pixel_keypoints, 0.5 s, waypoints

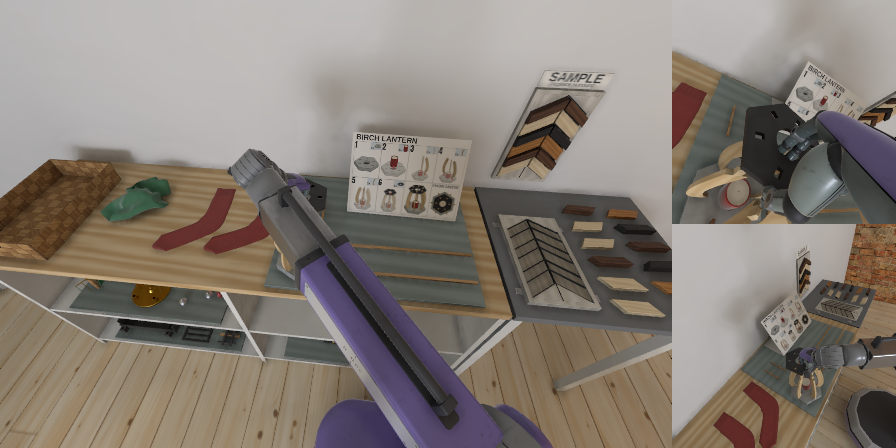R -122 -54 804, -1 66 75, 53 -64 56, 41, tips 16 19 122, 23 74 123, 6 74 123, -7 28 64, -17 31 57. Base. Head 7 49. Camera 852, 0 -66 -75

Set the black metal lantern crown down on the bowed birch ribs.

R444435480444493487456479476t503531491i499482497m499484495r500500499l501500501 B500500500
